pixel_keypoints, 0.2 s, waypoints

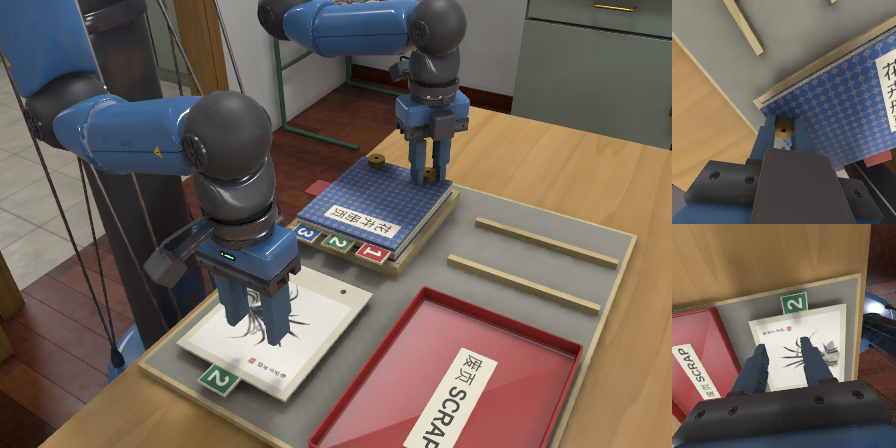R -84 103 650, 4 80 60, -84 -30 45, 45. L 141 -80 923, 4 80 60, -96 20 -20, 25. Base. Camera 558, -4 -80 -60

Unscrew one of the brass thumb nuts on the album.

R407509500 L595312500583429494598414506 B500500500
